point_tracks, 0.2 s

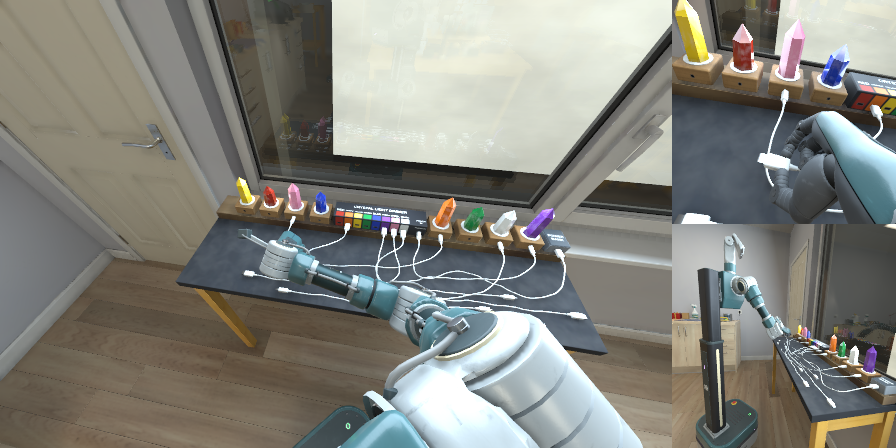R -178 89 762, -40 46 79, 40 -69 60, 4, tips 18 33 107, 19 60 109, 7 45 62, -10 42 55, -22 42 50. Base. Head -35 48. Camera 695, 0 -67 -75
0: (288.0, 235.3, 0.667)
1: (276.3, 254.4, 0.754)
2: (280.5, 248.5, 0.769)
3: (0.018, 0.033, 0.107)
4: (0.019, 0.060, 0.109)
5: (0.007, 0.045, 0.062)
6: (-0.010, 0.042, 0.055)
7: (-0.022, 0.042, 0.050)
base: (0.000, 0.000, 0.000)
head: (-0.608, 0.839)

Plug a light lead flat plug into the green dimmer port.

0: (294.7, 224.6, 0.674)
1: (284.4, 242.1, 0.769)
2: (288.6, 237.9, 0.780)
3: (0.020, 0.051, 0.097)
4: (0.022, 0.042, 0.097)
5: (0.007, 0.045, 0.061)
6: (-0.010, 0.043, 0.056)
